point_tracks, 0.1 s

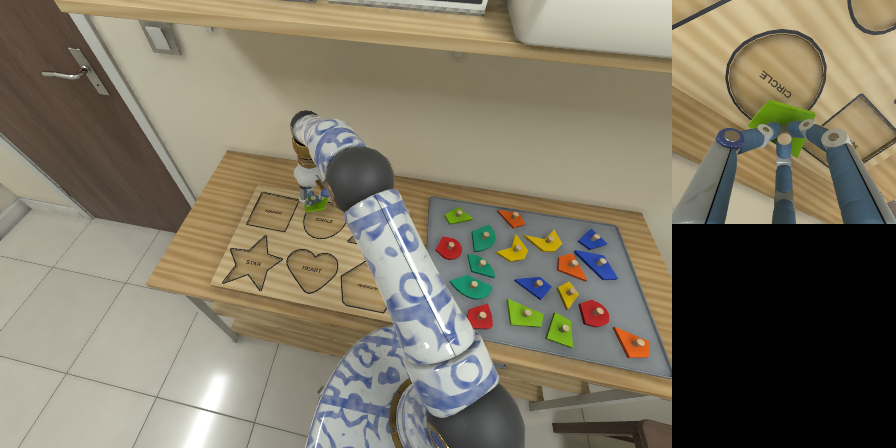R -66 -75 898, 0 58 82, -100 -4 3, 8, tips 0 -12 146, 11 6 146, -10 5 146. Base. Camera 1527, 0 -57 -82
0: (309.7, 168.1, 0.800)
1: (317.3, 197.7, 0.897)
2: (307.9, 197.3, 0.898)
3: (0.000, -0.012, 0.146)
4: (0.011, 0.006, 0.146)
5: (-0.010, 0.005, 0.146)
base: (0.000, 0.000, 0.000)

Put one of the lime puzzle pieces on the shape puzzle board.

0: (310.0, 168.2, 0.798)
1: (316.3, 197.7, 0.896)
2: (309.5, 197.4, 0.897)
3: (0.000, -0.006, 0.143)
4: (0.001, 0.001, 0.140)
5: (0.000, 0.000, 0.140)
base: (0.001, 0.012, 0.000)
